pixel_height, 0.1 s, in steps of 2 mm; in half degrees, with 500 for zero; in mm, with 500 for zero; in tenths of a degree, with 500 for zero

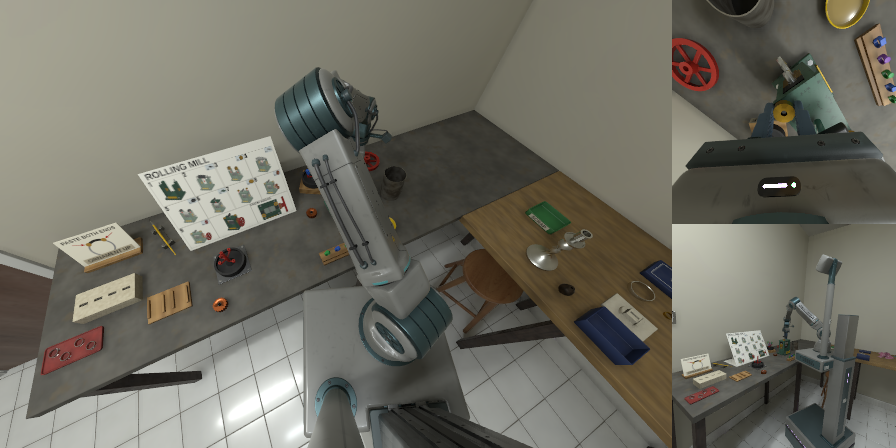R 72 586 610, 0 100 0, -11 0 -99, 28. Base. Camera 1566, 0 85 53, 100 0 0

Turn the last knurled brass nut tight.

R355167490500532500493 B500500500
